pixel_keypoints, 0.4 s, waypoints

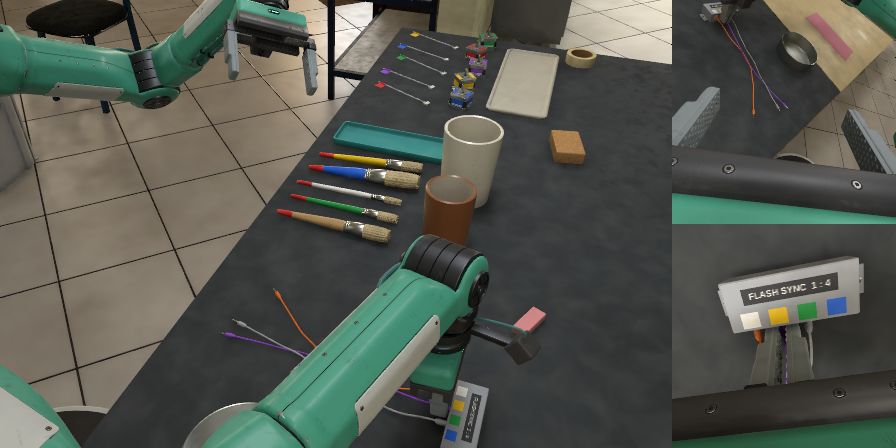R 129 219 774, 8 80 60, -35 58 -73, 6. L -91 -214 916, 12 89 -44, -89 -9 -44, 110. Camera 676, 0 -79 -62

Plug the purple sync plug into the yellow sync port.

R604663500606744507599783493 L431190500394267500477293500
